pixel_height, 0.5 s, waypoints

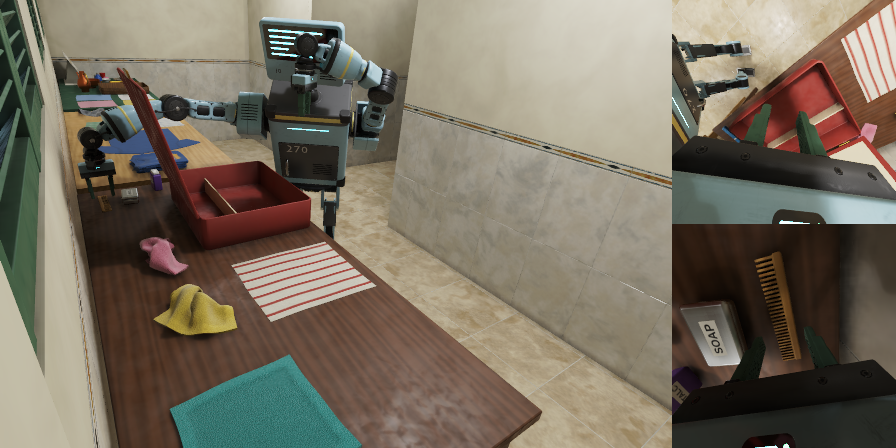R -832 620 1370, 3 100 -3, -83 1 -56, 55. L -92 274 1378, 0 100 0, -31 0 -95, 36. Base. Camera 654, 3 45 89, 100 -6 0

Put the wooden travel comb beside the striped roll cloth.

R103198011502500502500 L303110381500500500500 B500500500
